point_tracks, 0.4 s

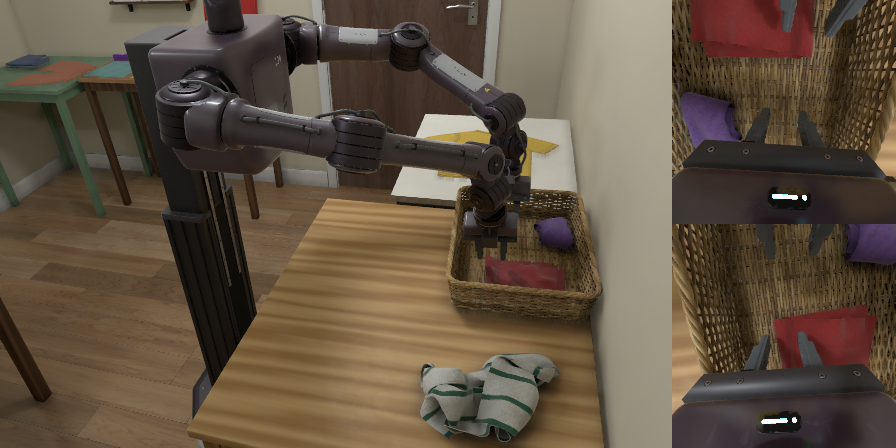R 358 68 1254, 23 65 73, 94 4 -33, 40. L 411 0 1337, 8 90 43, -95 -7 31, 40. Base. Camera 820, -8 -84 -54
0: (489.5, 218.7, 1.166)
1: (477.2, 251.9, 1.264)
2: (504.2, 253.3, 1.244)
10: (505.1, 177.4, 1.285)
11: (489.5, 222.3, 1.346)
12: (515.1, 223.9, 1.328)
base: (0.000, 0.000, 0.000)

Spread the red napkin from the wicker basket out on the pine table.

0: (489.5, 222.8, 1.173)
1: (477.2, 255.6, 1.270)
2: (504.1, 257.0, 1.250)
10: (504.7, 181.4, 1.291)
11: (489.2, 225.9, 1.352)
12: (514.8, 227.6, 1.333)
